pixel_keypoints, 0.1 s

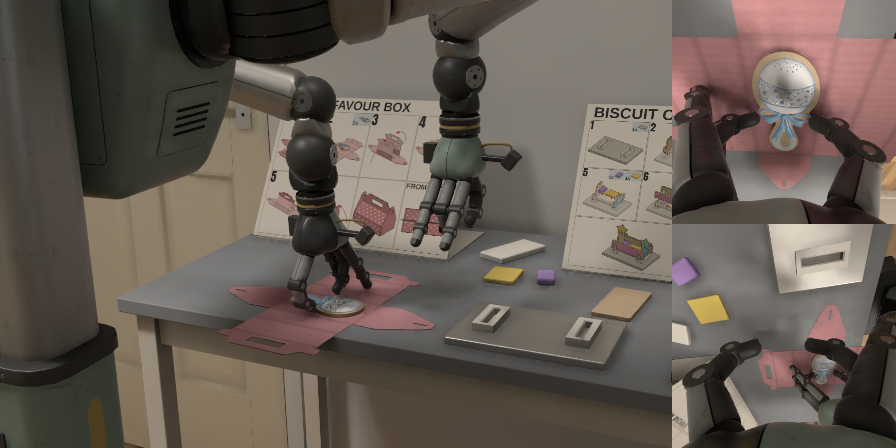R 188 9 1324, 4 96 27, -54 26 -80, 46, tips 0 -34 132, 23 101 131, 0 30 130, -23 101 131. L -18 118 1377, 8 95 31, -58 30 -75, 52, tips 0 37 134, 23 -86 142, 0 -34 134, -23 -78 145. Base. Camera 1261, -4 -96 -27

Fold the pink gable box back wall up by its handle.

R622392500632499501612518498t500501497i500501499m500502501r500502497 L481497499473618497502591500t500502502i500491493m500497505r500487492 B500500500
